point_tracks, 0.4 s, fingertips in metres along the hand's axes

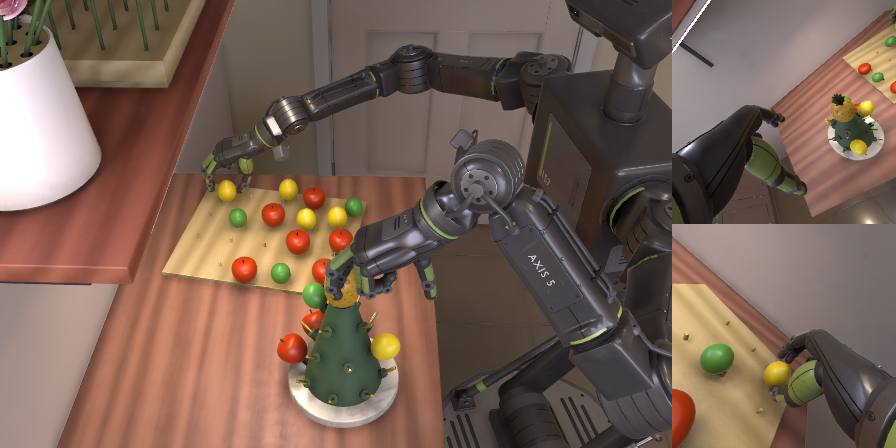R -241 -83 1564, -25 74 62, -96 -13 -23, 45, tips 15 16 125, 24 77 126, 6 77 125, -10 40 66, -21 39 60. L 60 81 893, 2 75 66, 99 5 -9, 96, tips 15 11 123, 24 -105 124, 6 -105 125, -10 -40 66, -21 -39 60. Base. Camera 1015, -2 -75 -66
0: (233.8, 140.6, 1.489)
1: (239.8, 187.1, 1.572)
2: (210.0, 182.9, 1.557)
3 thumb: (0.015, 0.016, 0.125)
4 index: (0.024, 0.077, 0.126)
5 middle: (0.006, 0.077, 0.125)
6 ring: (-0.010, 0.040, 0.066)
7 little: (-0.021, 0.039, 0.060)
10: (385.6, 215.3, 0.813)
11: (429.7, 290.6, 0.888)
12: (337.0, 285.2, 0.898)
13 thumb: (0.015, 0.011, 0.123)
14 index: (0.024, -0.105, 0.124)
15 middle: (0.006, -0.105, 0.125)
16 ring: (-0.010, -0.040, 0.066)
17 little: (-0.021, -0.039, 0.060)
base: (0.000, 0.000, 0.000)

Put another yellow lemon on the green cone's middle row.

0: (234.4, 144.3, 1.496)
1: (237.0, 190.0, 1.577)
2: (213.9, 186.8, 1.565)
3 thumb: (0.015, 0.023, 0.125)
4 index: (0.024, 0.066, 0.126)
5 middle: (0.007, 0.068, 0.125)
10: (385.9, 215.2, 0.813)
11: (429.9, 290.5, 0.888)
12: (337.1, 285.0, 0.898)
13 thumb: (0.015, 0.012, 0.123)
14 index: (0.024, -0.106, 0.124)
